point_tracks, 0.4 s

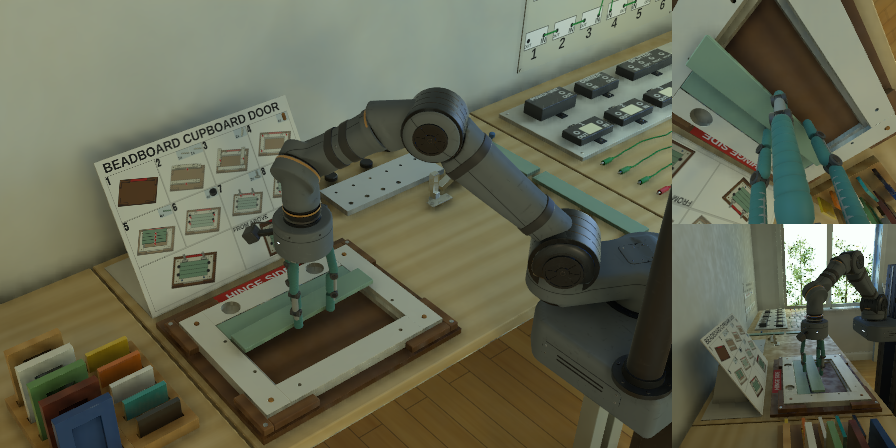R -51 147 1641, 3 80 60, 61 46 -64, 65. Base. Camera 1906, 0 -82 -58
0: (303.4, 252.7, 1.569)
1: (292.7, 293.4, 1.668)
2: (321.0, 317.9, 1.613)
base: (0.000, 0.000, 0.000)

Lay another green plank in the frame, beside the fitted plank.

0: (303.9, 253.1, 1.572)
1: (294.7, 295.7, 1.667)
2: (318.9, 316.8, 1.620)
